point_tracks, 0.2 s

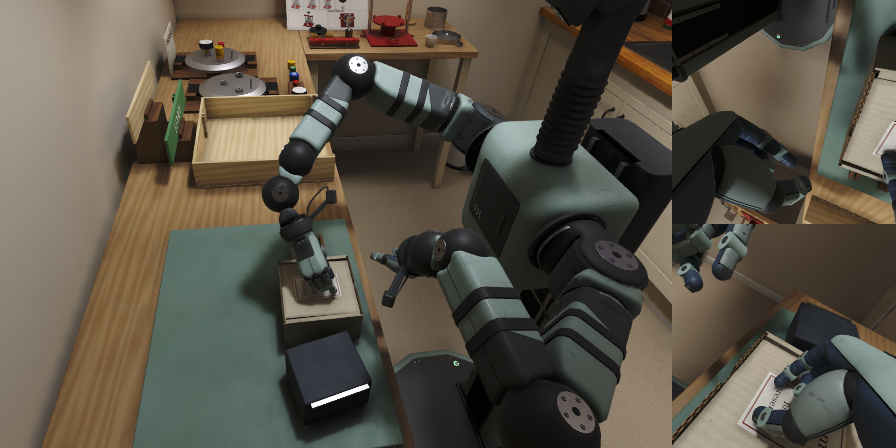R -8 115 886, 40 64 65, 16 66 -74, 14, tips 13 20 104, 13 58 105, 5 37 62, -8 34 56. L 84 67 845, -67 -13 73, -66 -35 -67, 5, tips 13 -26 104, 13 -52 105, 6 -36 62, -9 -34 55. Base. Camera 1619, 5 -75 -66
0: (304.0, 243.9, 0.807)
1: (329.5, 274.6, 0.899)
2: (332.1, 287.6, 0.873)
3: (0.013, 0.020, 0.104)
4: (0.013, 0.058, 0.105)
5: (0.005, 0.037, 0.062)
6: (-0.008, 0.034, 0.056)
10: (431.9, 271.7, 0.757)
11: (375.3, 256.3, 0.836)
12: (383.2, 260.2, 0.853)
13: (0.013, -0.026, 0.104)
14: (0.013, -0.052, 0.105)
15: (0.006, -0.036, 0.062)
16: (-0.009, -0.034, 0.055)
base: (0.000, 0.000, 0.000)

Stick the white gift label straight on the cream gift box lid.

0: (304.0, 244.7, 0.809)
1: (329.6, 275.2, 0.900)
2: (332.2, 288.1, 0.875)
3: (0.013, 0.021, 0.104)
4: (0.013, 0.058, 0.106)
5: (0.005, 0.037, 0.063)
6: (-0.008, 0.034, 0.055)
10: (432.1, 272.3, 0.755)
11: (375.0, 256.6, 0.834)
12: (383.4, 260.8, 0.852)
13: (0.012, -0.024, 0.104)
14: (0.013, -0.055, 0.105)
15: (0.006, -0.036, 0.063)
